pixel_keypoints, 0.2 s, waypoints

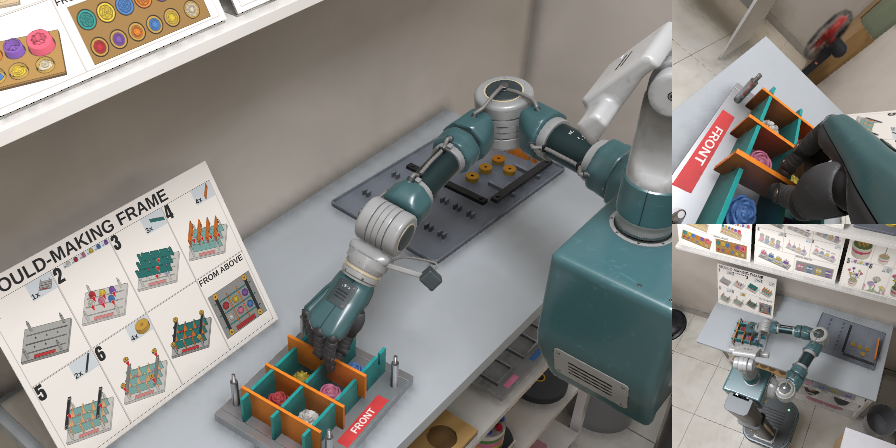R -2 208 1299, -10 80 60, -64 41 -65, 0, tips 15 40 125, 16 56 125, 7 45 64, -10 43 57, -22 41 52. Base. Camera 1034, -1 -79 -61

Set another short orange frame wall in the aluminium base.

R506628507503708507494719507t501509497i502492497m500500500r500500500l500500500 B500500500
